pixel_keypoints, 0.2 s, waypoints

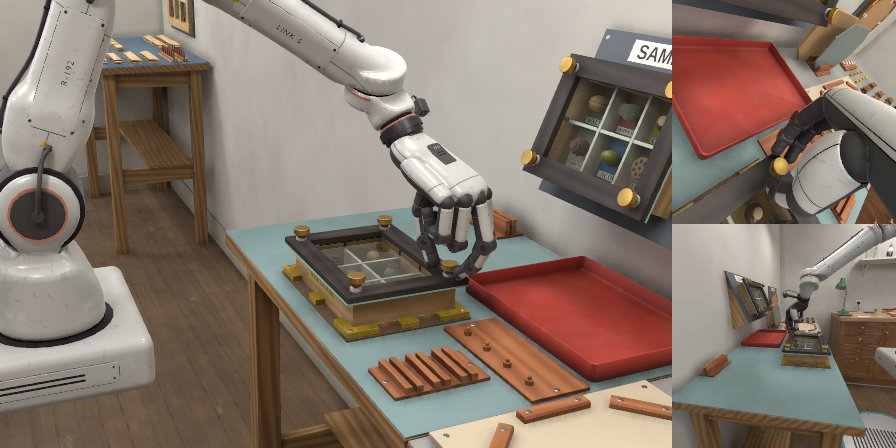R 169 54 1249, -3 95 32, 80 21 -56, 31, tips 21 40 176, 34 92 178, 9 93 178, -14 57 94, -30 55 85. Base. Camera 555, 1 -94 -33

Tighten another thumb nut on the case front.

R615437499592548495629556504t500500500i500500500m500500500r500500500l500500500 B500500500
